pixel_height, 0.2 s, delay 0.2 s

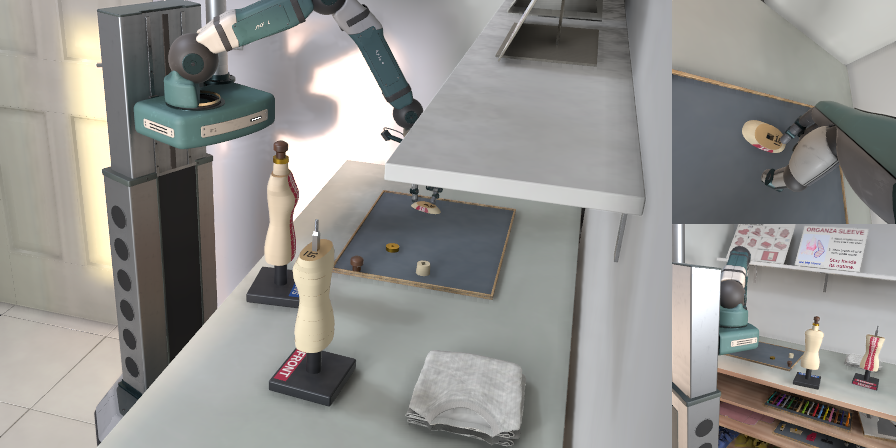R 255 815 1942, -13 94 -30, 83 27 49, 29, tips 15 16 124, 15 78 125, 6 43 74. Base. Camera 861, 1 42 91, 100 -3 0

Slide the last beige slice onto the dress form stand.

R424196044486463466501t500500500i500500500m500500500 B500500500
